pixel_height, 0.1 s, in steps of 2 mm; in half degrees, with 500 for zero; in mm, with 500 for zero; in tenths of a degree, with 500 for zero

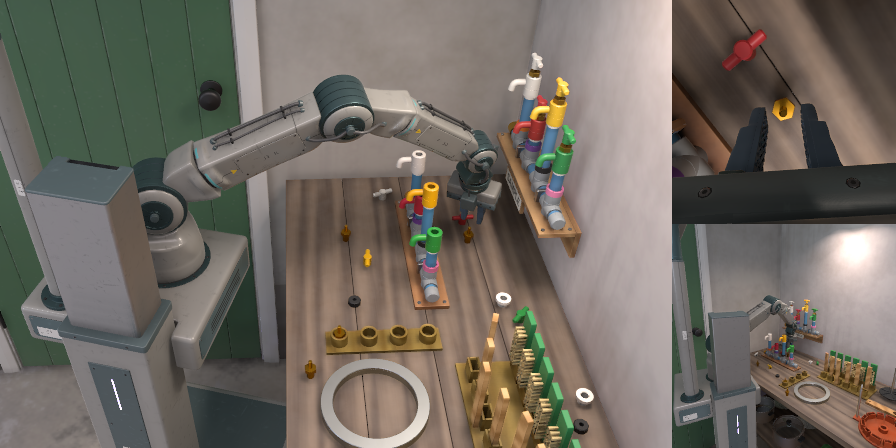R 325 1057 1287, 12 96 23, 89 0 -45, 26. Base. Camera 1898, 1 64 76, 100 -1 0

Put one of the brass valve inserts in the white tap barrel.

R471216419500500500500
